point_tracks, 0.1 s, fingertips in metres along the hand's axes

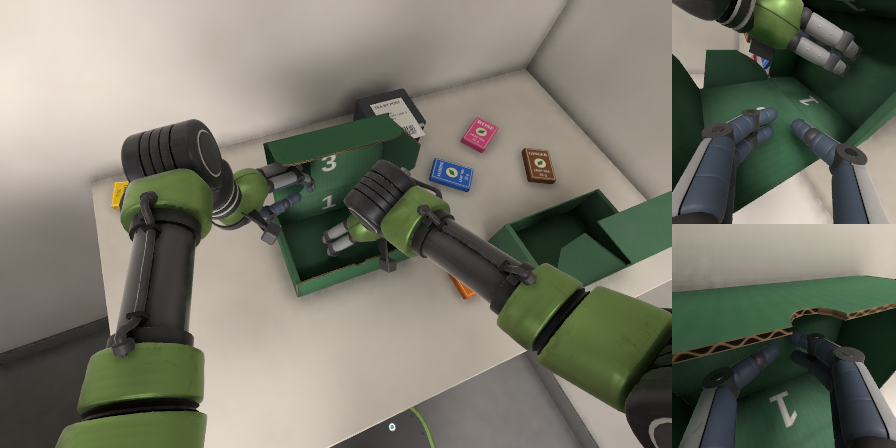R 8 38 677, -48 37 80, -81 16 -56, 11, tips 0 -13 144, 12 15 147, -12 15 147. L -62 -54 579, 61 -17 77, -49 68 54, 17, tips 0 17 146, 12 -16 147, -12 -18 147. Base. Camera 636, 6 -47 -88
0: (375.9, 219.5, 0.581)
1: (346.0, 241.9, 0.685)
2: (332.8, 245.0, 0.668)
3 thumb: (0.000, -0.013, 0.144)
4 index: (0.012, 0.015, 0.147)
5 middle: (-0.012, 0.015, 0.147)
10: (235.1, 198.3, 0.486)
11: (291.9, 197.6, 0.589)
12: (301.8, 181.0, 0.569)
13 thumb: (0.000, 0.017, 0.146)
14 index: (0.012, -0.016, 0.147)
15 middle: (-0.012, -0.018, 0.147)
base: (0.000, 0.000, 0.000)

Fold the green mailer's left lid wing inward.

0: (376.3, 223.6, 0.592)
1: (353.9, 243.6, 0.706)
2: (326.3, 250.4, 0.669)
3 thumb: (0.000, -0.048, 0.149)
10: (221.6, 215.4, 0.473)
11: (283.3, 214.0, 0.575)
12: (293.6, 198.0, 0.555)
15 middle: (-0.012, -0.018, 0.148)
